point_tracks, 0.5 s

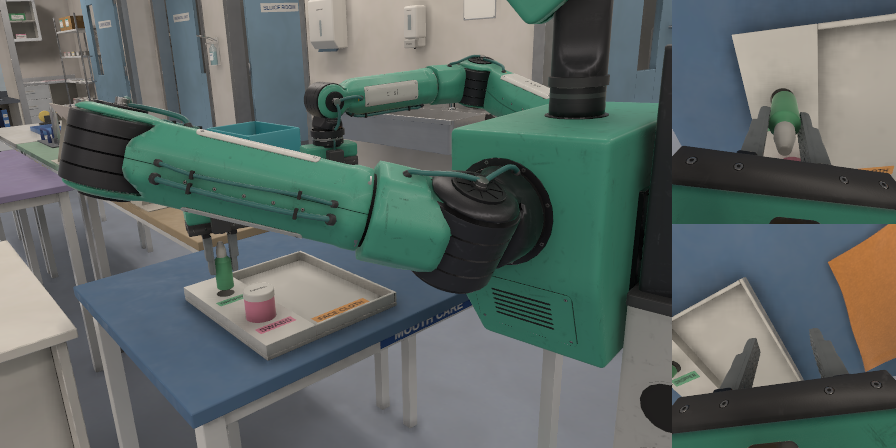R -9 -50 1218, 5 95 31, 92 -17 35, 56. L -211 77 1077, 6 95 32, 93 -17 33, 30. Base. Camera 1298, -6 -95 -31
0: (327.3, 143.1, 1.181)
1: (313.7, 202.3, 1.205)
2: (347.1, 196.8, 1.231)
10: (214.2, 202.9, 1.039)
11: (235.5, 261.9, 1.086)
12: (208.7, 267.0, 1.069)
base: (0.000, 0.000, 0.000)

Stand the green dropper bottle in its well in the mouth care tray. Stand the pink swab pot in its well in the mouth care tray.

0: (327.3, 143.1, 1.181)
1: (313.7, 202.2, 1.205)
2: (347.0, 196.8, 1.231)
10: (214.1, 210.3, 1.042)
11: (233.4, 269.3, 1.087)
12: (210.7, 273.7, 1.073)
